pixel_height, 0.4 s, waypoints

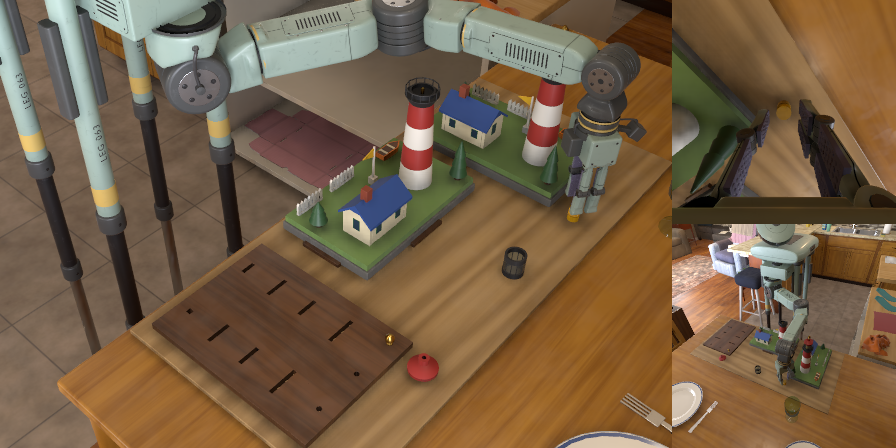R 415 933 1088, 0 100 0, 19 0 -98, 36. Base. Camera 996, 0 68 74, 100 0 0

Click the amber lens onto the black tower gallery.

R576203043500500499500 B500500500
